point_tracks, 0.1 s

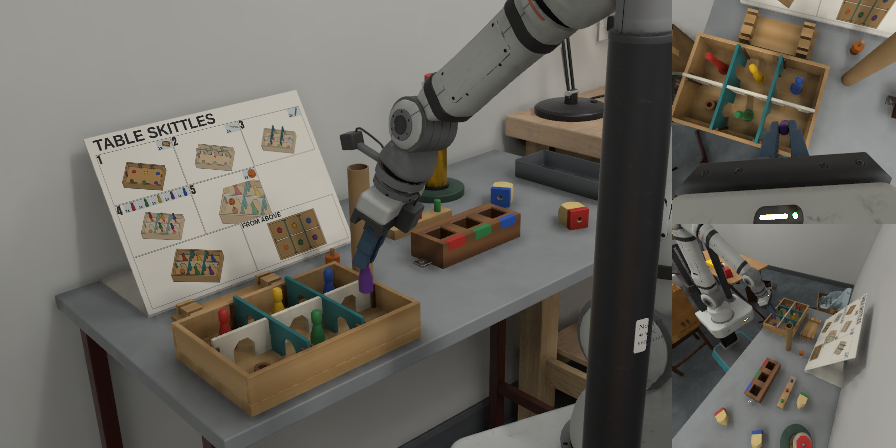R 42 45 1230, -31 77 55, 51 -35 78, 13. Camera 641, -5 -92 -38
0: (393.9, 187.3, 1.164)
1: (358.6, 259.4, 1.217)
2: (370.2, 250.4, 1.243)

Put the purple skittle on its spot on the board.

0: (395.0, 204.0, 1.173)
1: (362.3, 273.1, 1.231)
2: (369.3, 267.4, 1.247)
